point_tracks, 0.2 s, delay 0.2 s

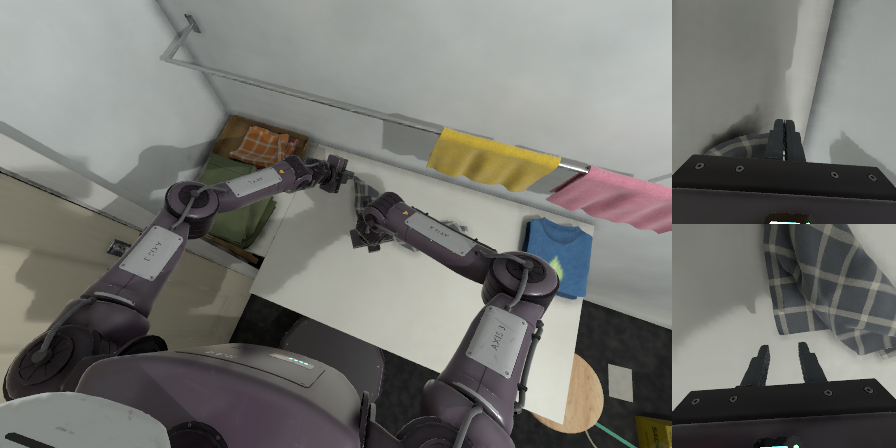R 104 52 928, 8 21 98, 98 -21 -3, 36. L 47 -166 1024, 57 -10 82, 30 -90 -32, 2. Base. Camera 988, -9 -32 -94
0: (370.4, 233.1, 0.811)
1: (359.9, 241.8, 0.929)
2: (377.9, 238.0, 0.927)
10: (328.0, 172.8, 0.926)
11: (349.8, 171.1, 1.021)
12: (347.7, 177.2, 1.028)
base: (0.000, 0.000, 0.000)

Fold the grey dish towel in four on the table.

0: (370.5, 232.4, 0.816)
1: (360.3, 241.2, 0.933)
2: (377.2, 237.6, 0.932)
10: (328.2, 172.9, 0.926)
11: (349.8, 171.4, 1.021)
12: (348.0, 177.0, 1.027)
